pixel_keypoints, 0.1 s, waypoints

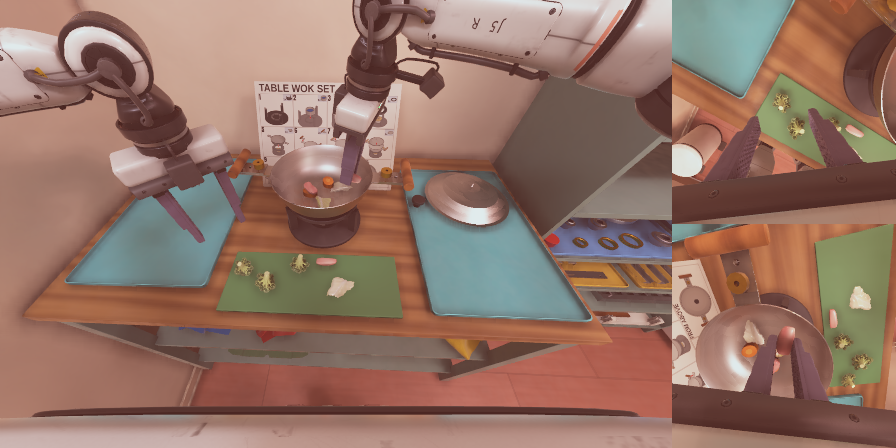R 27 -104 465, -12 55 83, -38 74 -55, 20. L -219 0 420, 0 63 77, 79 -47 38, 67. Base. Head 0 50. Camera 493, 0 -64 -77

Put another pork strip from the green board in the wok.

R515381679508439632505447660 L371479660415522621375554628 B500500500 E502499
